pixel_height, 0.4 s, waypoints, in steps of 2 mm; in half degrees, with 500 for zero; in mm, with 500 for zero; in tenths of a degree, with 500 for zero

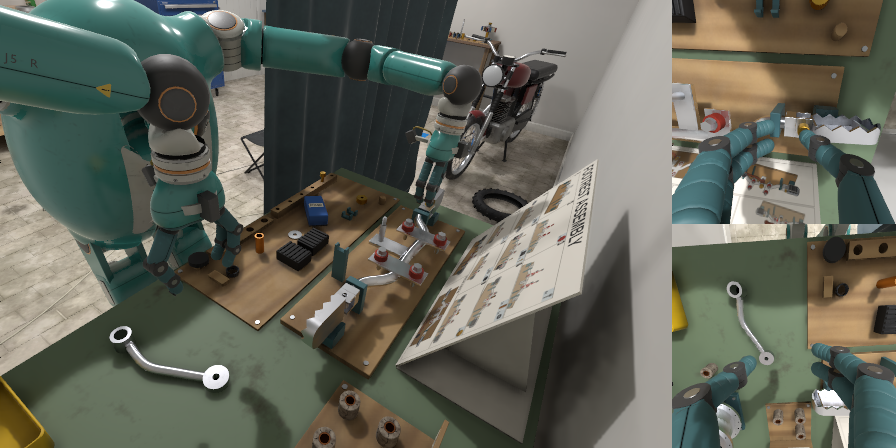R -154 353 373, 0 100 1, 56 0 83, 60, tips 0 -39 145, 12 38 146, -12 38 147. L 242 396 697, -6 99 -10, 54 11 83, 27, tips 0 26 149, 12 -18 147, -12 -18 147. Base. Camera 1346, 5 57 82, 100 -9 0

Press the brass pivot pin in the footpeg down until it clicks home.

R200267497500500500501t500499500i500501500m500500500 L429195475499500500498t500496498i500500500m500500500 B500500500
